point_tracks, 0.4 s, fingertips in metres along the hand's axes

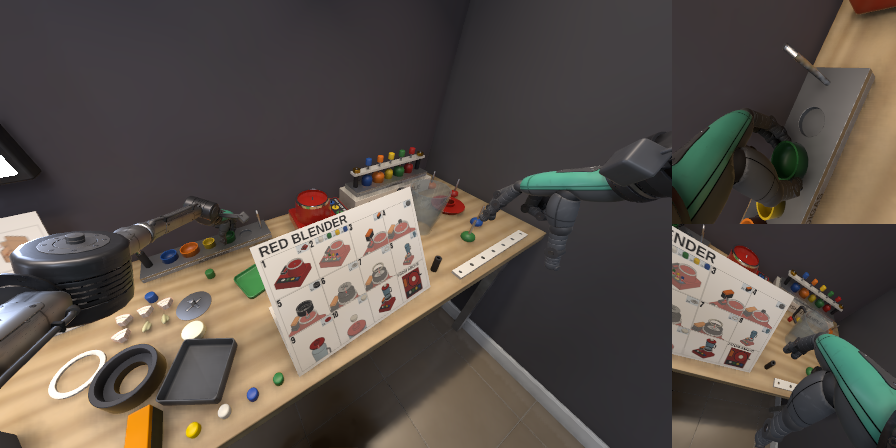R 293 19 362, 0 78 62, -26 -60 75, 96, tips 15 -12 123, 23 106 124, 6 106 125, -10 40 66, -21 39 60. L -385 43 794, -22 76 61, 2 63 -78, 43, tips 15 -18 124, 24 -77 125, 6 -76 125, -10 -43 56, -22 -42 51. Base. Head 0 36. Camera 573, 0 -78 -63
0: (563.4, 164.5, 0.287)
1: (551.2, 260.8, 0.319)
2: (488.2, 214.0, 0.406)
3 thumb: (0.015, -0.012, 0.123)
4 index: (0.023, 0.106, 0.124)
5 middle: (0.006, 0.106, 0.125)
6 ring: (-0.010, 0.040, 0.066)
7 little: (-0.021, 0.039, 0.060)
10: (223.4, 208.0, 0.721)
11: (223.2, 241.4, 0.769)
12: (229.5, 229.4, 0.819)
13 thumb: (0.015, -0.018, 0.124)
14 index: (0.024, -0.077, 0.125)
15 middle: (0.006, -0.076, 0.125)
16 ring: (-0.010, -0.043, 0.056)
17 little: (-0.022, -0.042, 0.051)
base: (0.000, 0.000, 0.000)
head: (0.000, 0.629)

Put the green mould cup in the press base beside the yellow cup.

0: (563.2, 164.6, 0.288)
1: (551.1, 260.7, 0.319)
2: (488.2, 214.0, 0.406)
10: (223.5, 208.0, 0.721)
11: (223.0, 241.8, 0.768)
12: (229.7, 229.0, 0.821)
13 thumb: (0.015, -0.016, 0.125)
14 index: (0.024, -0.079, 0.126)
15 middle: (0.006, -0.079, 0.125)
17 little: (-0.021, -0.041, 0.052)
head: (-0.003, 0.626)
